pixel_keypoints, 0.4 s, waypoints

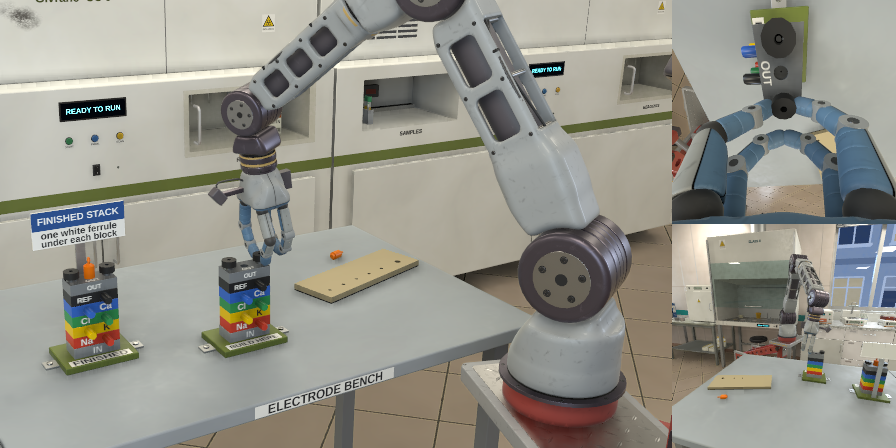R -112 47 1546, 8 91 40, -52 -30 80, 16, tips 17 -16 145, 18 16 145, -18 4 141, -18 -4 142. Base. Camera 699, 3 -95 -32

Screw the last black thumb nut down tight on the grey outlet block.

R424441499429548493435542487t502538475i500449459m500461467r500539466 B500500500
